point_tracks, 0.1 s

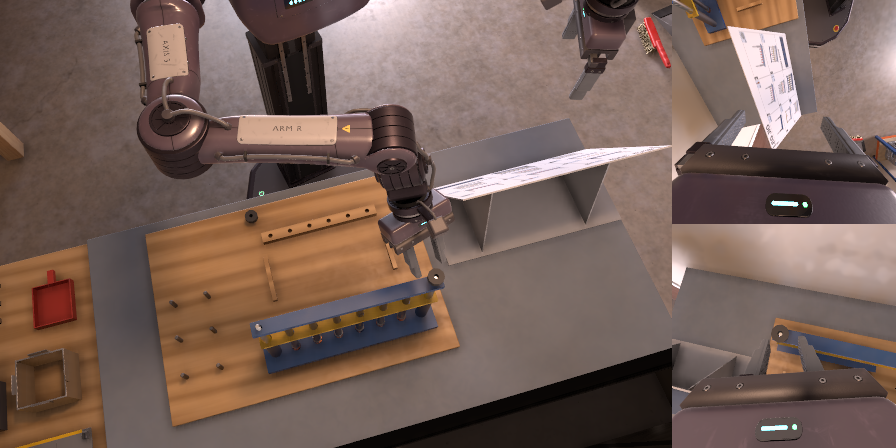R 156 65 952, 29 73 62, -85 50 -18, 40. L 383 -261 900, 3 38 92, 6 -92 38, 110. Base. Camera 1216, -3 -39 -92
0: (412.0, 208.8, 0.877)
1: (441.0, 252.5, 0.957)
2: (412.1, 270.3, 0.947)
10: (604.3, 5.2, 0.790)
11: (569.4, 28.8, 0.925)
12: (577.5, 94.5, 0.876)
base: (0.000, 0.000, 0.000)

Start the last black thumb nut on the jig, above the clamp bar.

0: (391.7, 193.0, 0.877)
1: (423.5, 236.0, 0.958)
2: (395.7, 255.3, 0.946)
10: (603.3, 4.7, 0.789)
11: (568.6, 28.4, 0.925)
12: (576.7, 94.0, 0.875)
